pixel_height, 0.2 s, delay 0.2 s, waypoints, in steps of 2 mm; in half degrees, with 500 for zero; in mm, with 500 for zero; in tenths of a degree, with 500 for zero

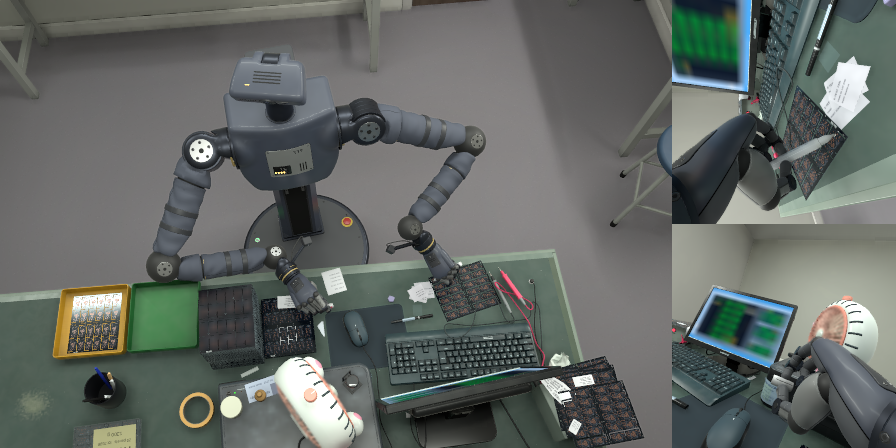R -68 1628 521, 64 63 -45, 22 -71 -67, 1, tips 18 34 107, 19 56 108, 7 45 63, -10 43 56, -22 41 51. L 306 1710 667, 64 75 15, -22 -1 98, 2, tips 18 -34 106, 19 -56 108, 7 -45 63, -10 -43 56, -22 -42 51. Base. Camera 2531, -3 90 44, 100 3 0

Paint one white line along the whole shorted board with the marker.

R328309452501500500499t500505498i501495497m500500500r500500500l501500501 L451271410500500500499t500495497i501505497m500500500r500501500l501500501 B500500500
